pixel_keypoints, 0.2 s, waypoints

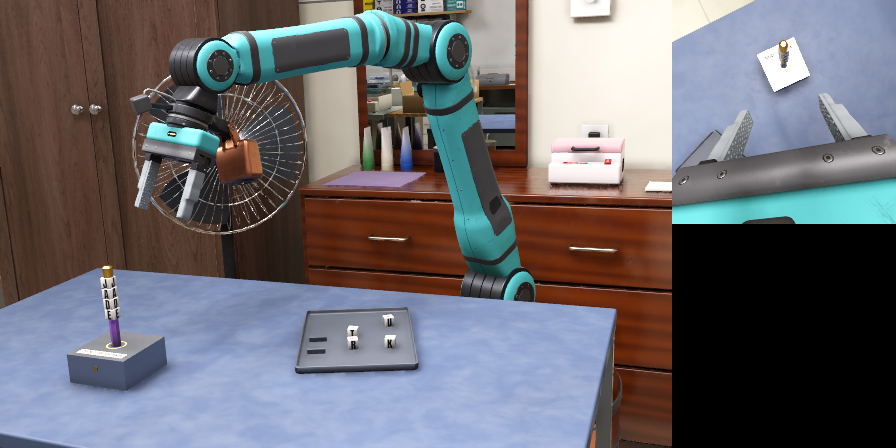R -261 -27 1207, -26 96 -7, -82 -18 55, 80. Base. Camera 470, -5 -97 -22

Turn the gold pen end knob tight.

done
